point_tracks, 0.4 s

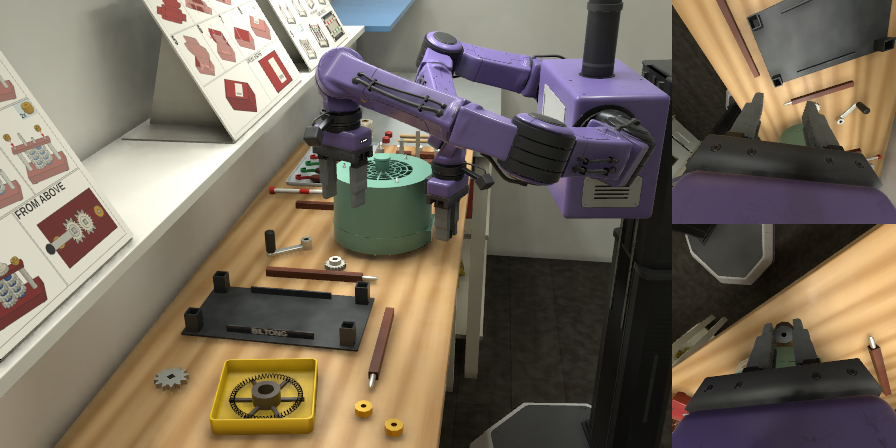R 228 15 1496, 3 91 41, -56 35 -75, 26. L 13 -51 1259, 3 91 42, -75 -25 61, 55. Base. Camera 704, -3 -91 -41
0: (447.4, 175.8, 1.447)
1: (450.2, 226.5, 1.513)
2: (440.3, 234.4, 1.479)
10: (340.7, 127.1, 1.209)
11: (326.7, 188.8, 1.282)
12: (359.1, 198.7, 1.236)
base: (0.000, 0.000, 0.000)

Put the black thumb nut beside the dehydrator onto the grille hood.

0: (428.2, 126.7, 1.411)
1: (427.0, 182.4, 1.469)
2: (426.9, 186.0, 1.451)
10: (340.7, 127.1, 1.209)
11: (326.7, 188.8, 1.281)
12: (359.2, 198.6, 1.236)
